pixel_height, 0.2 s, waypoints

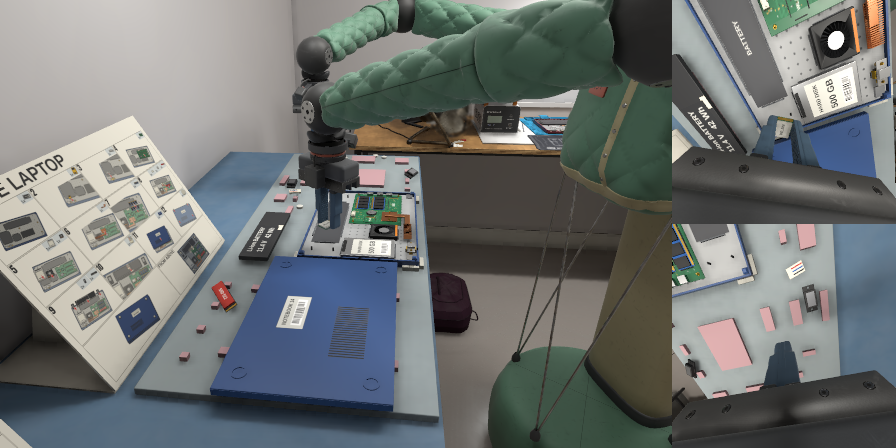R -55 343 1206, 0 100 0, -99 0 13, 0. L -19 384 806, -1 100 0, 73 0 -68, 21. Base. Camera 467, -1 44 90, 100 1 0

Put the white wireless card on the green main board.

R316139125500500500501 L344209084500474499479 B500500500
